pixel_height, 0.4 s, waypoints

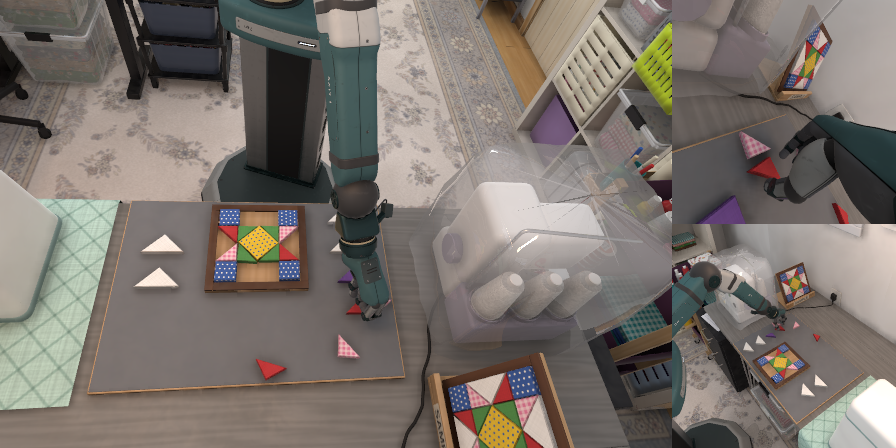R 152 737 302, -9 100 -4, 44 0 -90, 21, tips 15 22 124, 15 72 126, 6 44 74. Base. Camera 782, 12 83 54, 99 -14 0

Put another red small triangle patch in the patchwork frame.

R358306031500500500491t500504500i500492499m500500500 B500500500
